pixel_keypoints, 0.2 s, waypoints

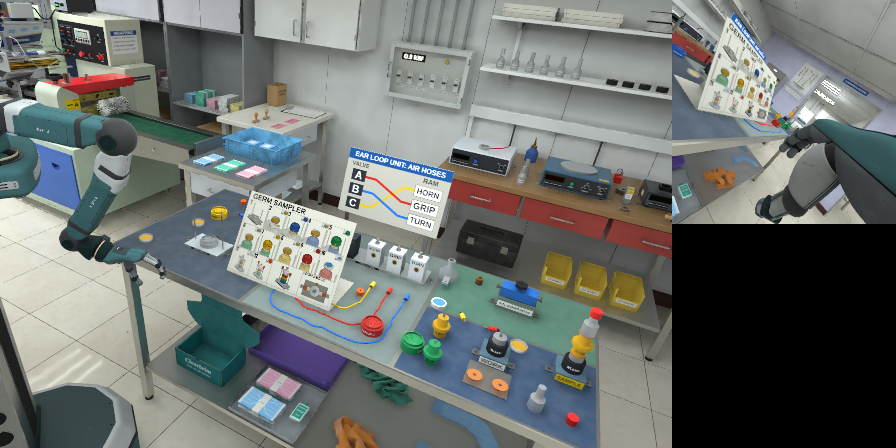R -567 164 1363, 40 80 44, 92 -32 -25, 70, tips 15 5 124, 24 88 125, 6 90 125. Base. Camera 1786, 9 -88 -47

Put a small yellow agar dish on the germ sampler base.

R308528518319579517341567523t500508500i500496500m500497500
